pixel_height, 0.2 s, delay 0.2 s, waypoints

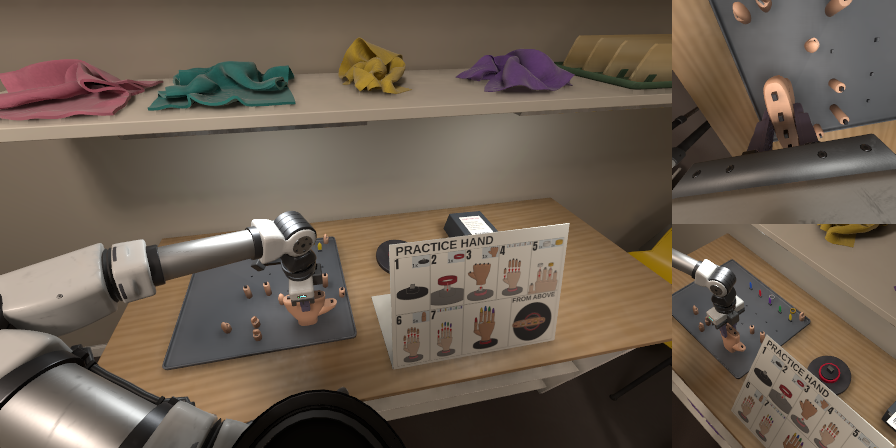R -74 529 312, 1 100 0, -16 0 99, 27. Base. Camera 629, 0 67 74, 100 0 0

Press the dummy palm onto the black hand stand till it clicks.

R304295117500501500474 B500500501
